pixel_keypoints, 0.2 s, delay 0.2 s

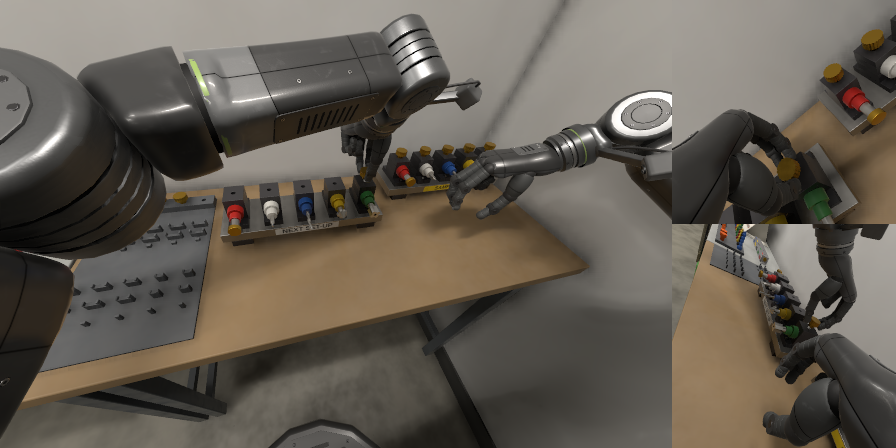R 253 -32 422, -33 70 63, -93 -37 -7, 40, tips 15 19 125, 23 74 125, 6 75 125, -10 40 66, -21 39 60. L 62 -108 455, -6 68 73, 15 73 -67, 18, tips 15 -30 124, 24 -63 125, 7 -63 125, -10 -43 56, -22 -42 51. Base. Head -15 31. Camera 362, 7 -69 -72

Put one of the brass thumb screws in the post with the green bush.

R687387499647483500617463499t500500500i500500500m500500500r501500500l500500500 L541329505532431500526412508t500501500i500499500m500498500r500500500l500500500 B500500500
